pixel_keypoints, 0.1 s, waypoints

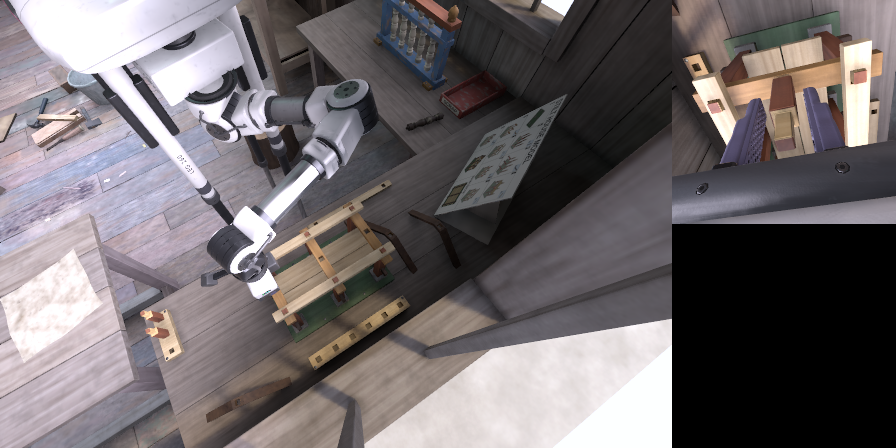R -159 137 721, 6 42 90, -53 -76 39, 36. Base. Camera 956, -6 -43 -90

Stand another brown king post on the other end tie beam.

R413558472435597475425567476 B500500500
